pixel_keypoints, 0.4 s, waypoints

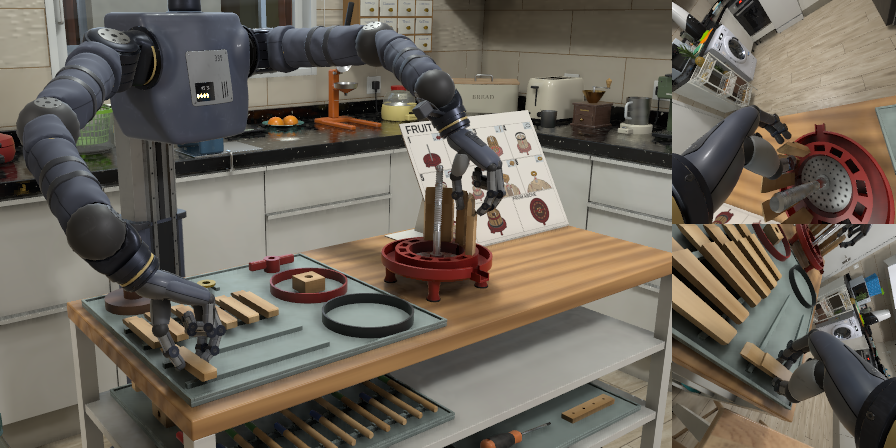R -202 186 1059, 16 99 5, 81 -16 57, 17, tips 15 29 124, 24 61 126, 6 62 125, -10 40 62, -21 39 55. L 248 -34 1381, -9 96 28, -88 -21 42, 26, tips 14 -26 124, 23 -67 125, 6 -67 125, -10 -40 66, -21 -39 59. Base. Camera 499, 0 -96 -27

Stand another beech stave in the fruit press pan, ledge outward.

R356503484360631504376626495t501513496i499493498m500494498r500500496l500501497 L644320487621416488648424486t500500500i499499500m500500500r500500500l500500500 B500500500
